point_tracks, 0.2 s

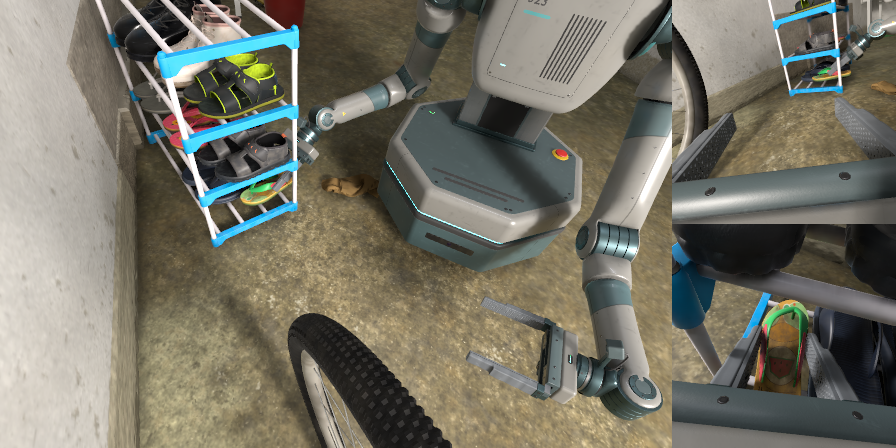R -207 -133 1119, -64 77 2, -70 -59 40, 56. L 289 209 710, -88 -36 31, 47 -59 66, 128. Camera 893, 9 -63 -77
0: (293.2, 150.9, 1.116)
1: (276.5, 187.1, 1.103)
2: (261.3, 174.0, 1.134)
10: (544.7, 356.4, 0.673)
11: (487.5, 300.6, 0.759)
12: (472.5, 359.2, 0.661)

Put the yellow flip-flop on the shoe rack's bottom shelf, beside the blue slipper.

0: (286.6, 160.3, 1.121)
1: (268.9, 195.9, 1.106)
2: (254.5, 182.7, 1.136)
10: (544.8, 356.4, 0.673)
11: (487.6, 300.7, 0.759)
12: (472.6, 359.2, 0.661)
